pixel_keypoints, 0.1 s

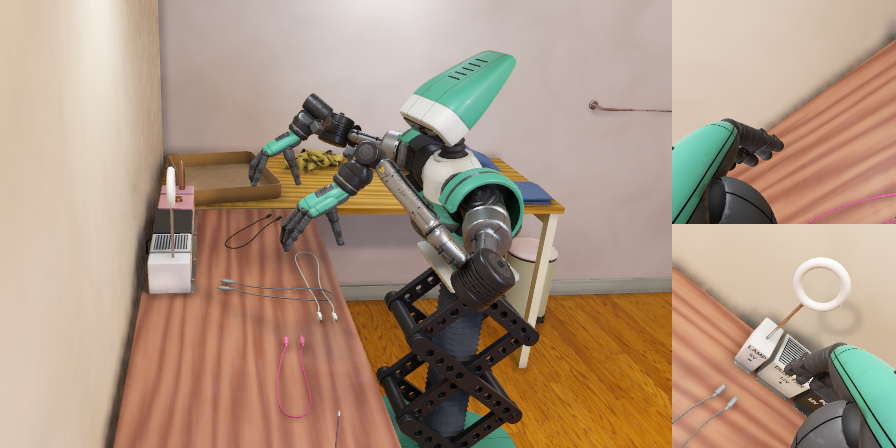R -159 -113 1760, -7 92 38, -98 2 -21, 96, tips 15 -12 123, 21 106 124, 4 106 125, -13 107 122, -28 104 102. L -48 37 1398, -7 92 38, 98 -2 22, 96, tips 15 12 123, 21 -106 124, 4 -106 125, -12 -107 122, -28 -104 102. Base. Camera 893, 7 -92 -38

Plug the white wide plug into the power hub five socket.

R441370500461435500418435500 L480445500 B517500549
